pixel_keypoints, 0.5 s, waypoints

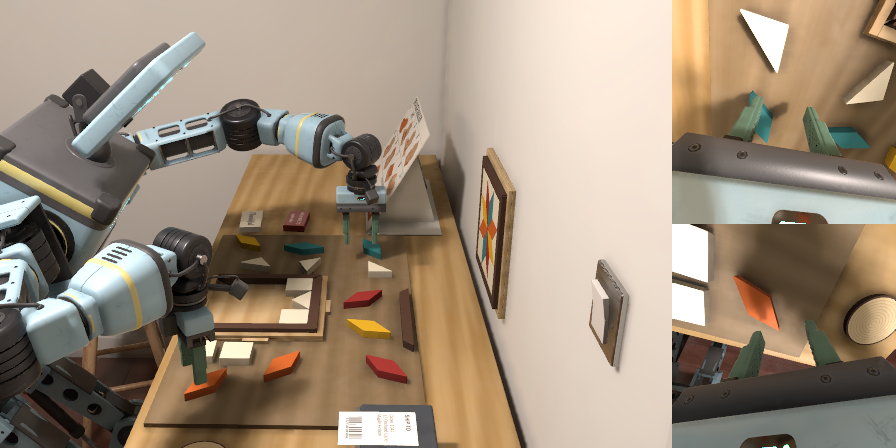R -234 236 1251, 1 92 39, 49 34 -81, 52. L 57 33 1757, 0 92 39, -100 1 -1, 52. Base. Camera 1600, -1 -92 -39

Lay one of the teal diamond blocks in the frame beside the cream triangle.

R351616500 L536441529520512528550511528 B500500500
